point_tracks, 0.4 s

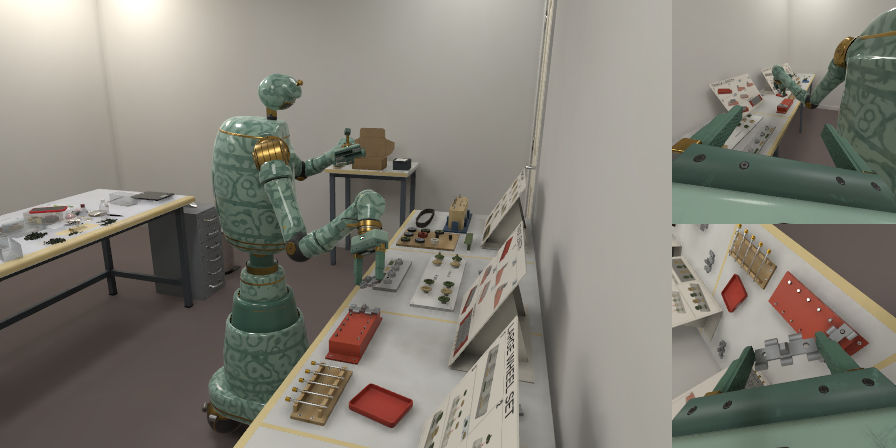R 86 144 1313, -4 95 -31, -54 24 81, 84. L 52 -264 1983, 1 35 -94, -97 25 9, 110. Base. Camera 1469, -1 -96 -28
0: (368.3, 233.8, 1.350)
1: (379.5, 273.9, 1.271)
2: (356.3, 280.0, 1.355)
10: (347.1, 150.9, 2.096)
11: (332.4, 161.4, 1.989)
12: (363.7, 153.1, 1.978)
base: (0.000, 0.000, 0.000)

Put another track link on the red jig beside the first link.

0: (370.6, 246.8, 1.375)
1: (380.1, 288.1, 1.304)
2: (348.6, 287.5, 1.349)
10: (347.2, 150.9, 2.096)
11: (332.4, 161.5, 1.989)
12: (363.8, 153.1, 1.978)
